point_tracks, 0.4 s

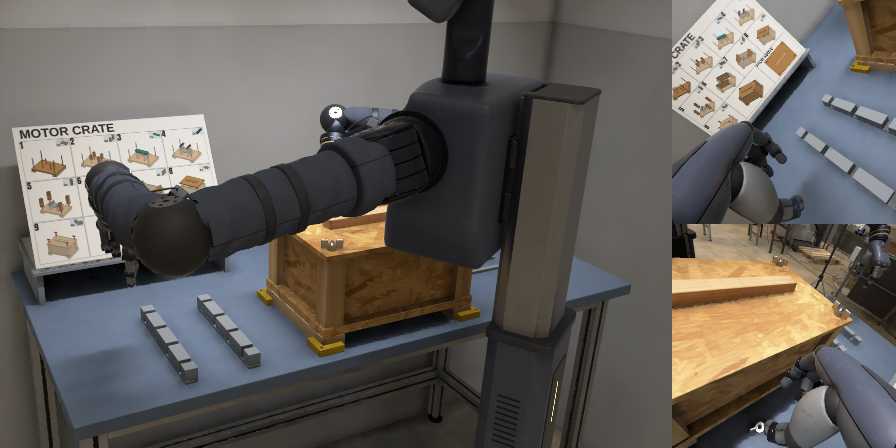R 14 -34 1741, 25 95 21, -43 30 -85, 26, tips 15 18 125, 15 75 126, 6 43 74, -10 41 66, -21 39 59. L -355 84 1324, -4 93 35, 15 36 -92, 26, tips 15 -18 124, 15 -75 125, 6 -43 74, -10 -40 66, -21 -39 60. Base. Camera 737, 4 -94 -35
0: (328.2, 157.9, 1.716)
1: (345.3, 205.4, 1.761)
2: (336.8, 211.2, 1.722)
3: (0.015, 0.018, 0.125)
4: (0.015, 0.075, 0.126)
5: (0.006, 0.043, 0.074)
6: (-0.010, 0.041, 0.066)
7: (-0.021, 0.039, 0.059)
10: (128.4, 206.2, 1.282)
11: (130.7, 276.5, 1.303)
12: (133.2, 265.5, 1.346)
13: (0.015, -0.018, 0.124)
14: (0.015, -0.075, 0.125)
15: (0.006, -0.043, 0.074)
16: (-0.010, -0.040, 0.066)
17: (-0.021, -0.039, 0.060)
base: (0.000, 0.000, 0.000)

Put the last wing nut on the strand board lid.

0: (327.1, 185.5, 1.738)
1: (343.9, 231.8, 1.783)
2: (335.4, 238.0, 1.743)
4: (0.015, 0.076, 0.125)
6: (-0.010, 0.041, 0.065)
7: (-0.022, 0.039, 0.059)
10: (128.3, 206.2, 1.282)
11: (130.7, 276.5, 1.303)
12: (133.2, 265.5, 1.346)
16: (-0.010, -0.040, 0.065)
